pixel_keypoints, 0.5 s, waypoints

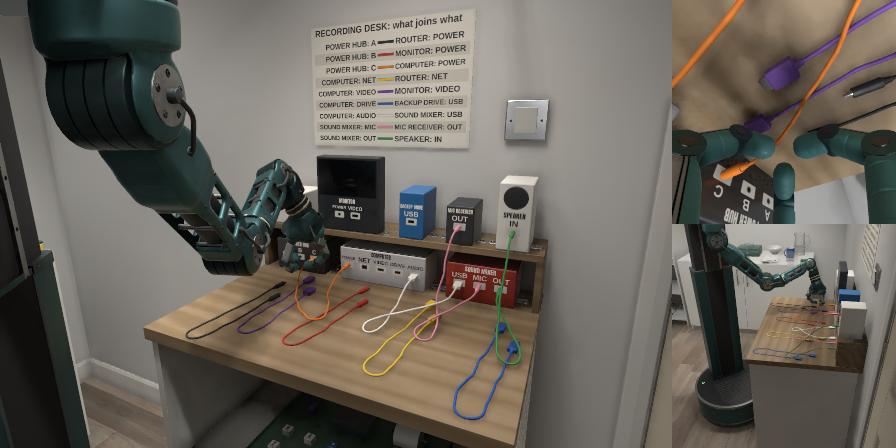R -90 106 1072, -11 87 48, -99 -11 -3, 19, tips 0 -18 137, 16 9 137, -16 9 136. Base. Camera 430, -2 -97 -26

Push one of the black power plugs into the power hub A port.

R452484509462553496443551499t500500500i501500500m500500500 B500500500
